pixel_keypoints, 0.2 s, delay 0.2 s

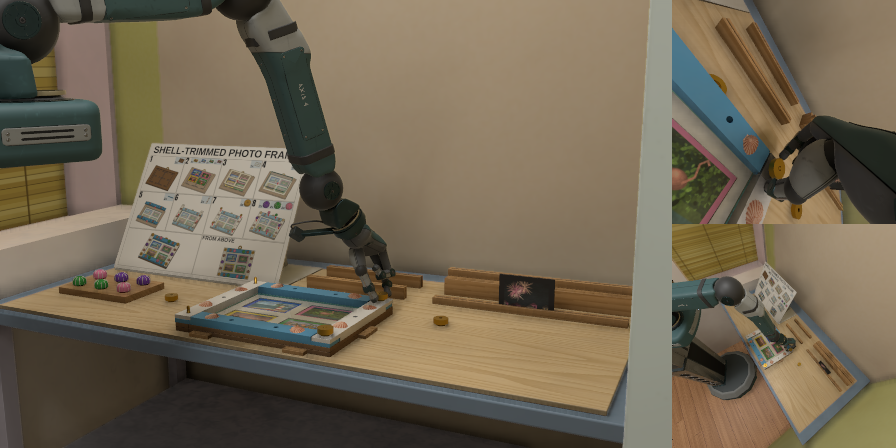R 82 126 1459, 28 96 -3, 54 -13 83, 20, tips 15 22 124, 15 71 125, 6 43 74. Base. Camera 1259, -1 -98 -19

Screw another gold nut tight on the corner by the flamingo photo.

R525507500538602502547598498t500506500i500494500m500500499 B500500500
